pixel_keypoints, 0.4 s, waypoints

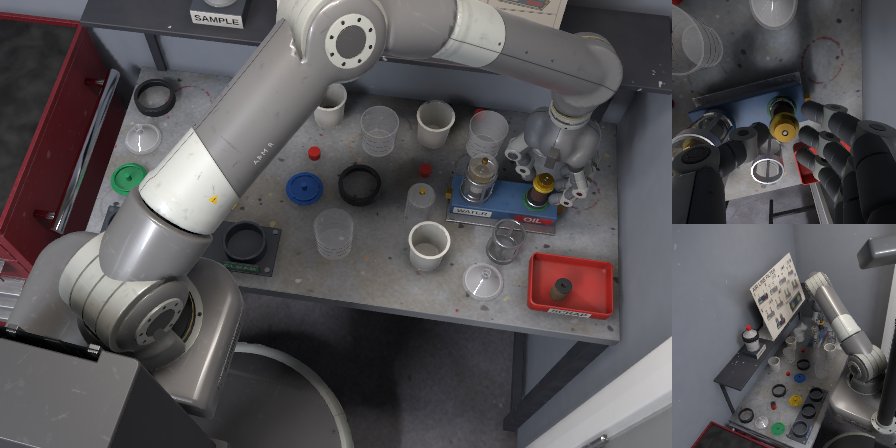R 358 -80 1235, 6 47 88, 90 35 -25, 33, tips 0 -29 175, 30 27 178, 0 27 178, -30 27 178. Base. Camera 1199, -1 -44 -90

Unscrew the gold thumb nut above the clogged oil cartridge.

R726364501702408506716448494t500500500i500499500m500499500r500499500 B500500500
